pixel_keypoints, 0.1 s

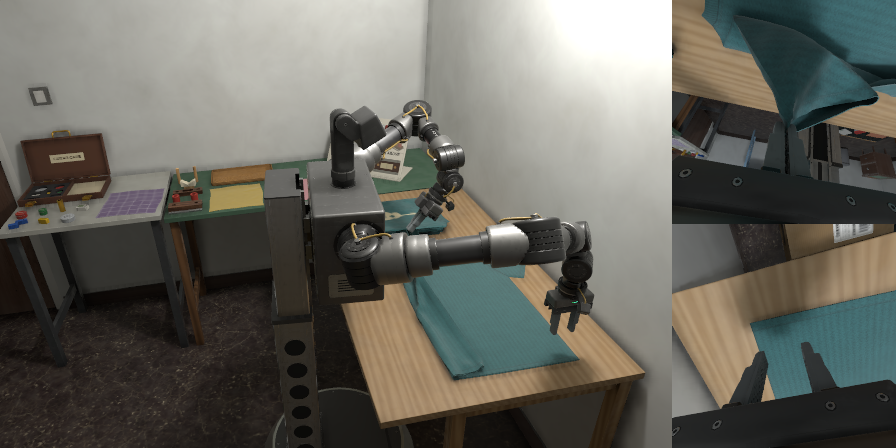R 619 284 1379, 3 88 48, -98 12 -15, 42. L 258 12 1734, -58 77 29, 19 47 -86, 2. Base. Camera 1044, -4 -88 -48

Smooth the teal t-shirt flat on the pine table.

R732600500 L591462497569503498568501493 B500500500
